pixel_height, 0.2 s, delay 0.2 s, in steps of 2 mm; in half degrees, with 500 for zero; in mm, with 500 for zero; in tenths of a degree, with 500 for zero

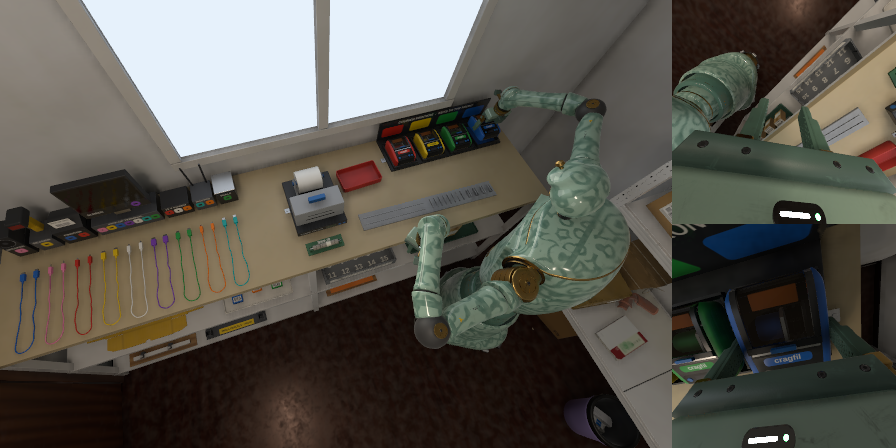R 772 1149 1143, -7 98 19, 95 0 32, 107. L 318 1045 415, 0 100 0, -77 1 64, 43. Base. Camera 2043, 3 89 45, 100 -3 0

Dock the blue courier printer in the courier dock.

R482127434501500500491 L415254499 B500500500
